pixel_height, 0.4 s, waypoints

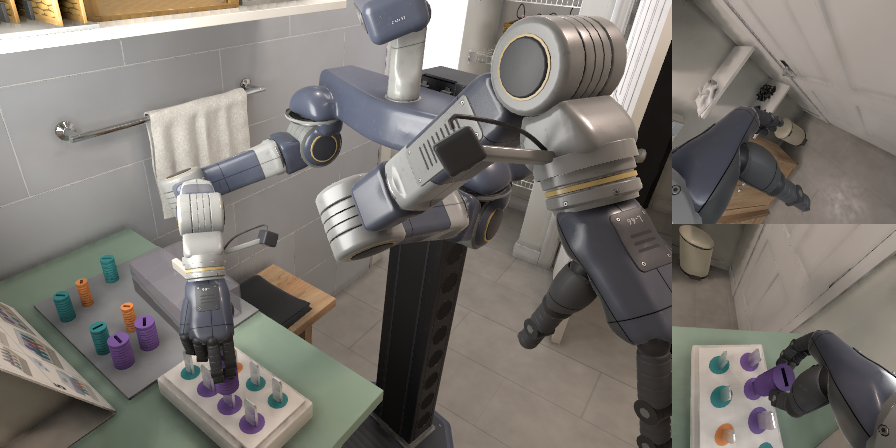R -161 585 542, 0 100 -1, 22 -1 -98, 31, tips 15 24 124, 24 70 125, 6 70 125, -10 43 56, -22 42 51. L 195 281 242, 1 100 0, -43 0 90, 96, tips 15 12 123, 21 -106 124, 4 -106 125, -13 -107 122, -28 -104 102. Base. Camera 736, 1 51 86, 100 -3 0

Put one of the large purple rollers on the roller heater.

R224362147500500500485t502518495i499491498m500492497r500500500l500500500 L588388455 B500500500
